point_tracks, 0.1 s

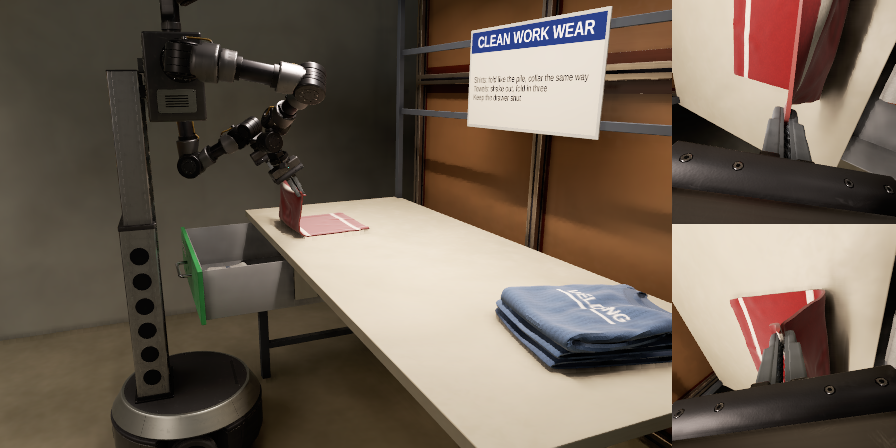R -131 -113 1912, 46 79 41, -79 57 -22, 5. L -231 -199 2135, 48 81 35, -83 54 -11, 3. Base. Camera 1340, -1 -97 -24
0: (281.4, 163.1, 1.863)
1: (301.0, 189.4, 1.915)
2: (295.5, 193.2, 1.909)
10: (260.9, 147.0, 2.094)
11: (274.4, 174.4, 2.134)
12: (279.4, 171.2, 2.137)
base: (0.000, 0.000, 0.000)

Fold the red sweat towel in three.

0: (277.7, 167.4, 1.862)
1: (295.8, 194.9, 1.912)
2: (291.1, 197.9, 1.907)
10: (257.3, 151.0, 2.093)
11: (269.6, 178.9, 2.132)
12: (275.1, 175.8, 2.135)
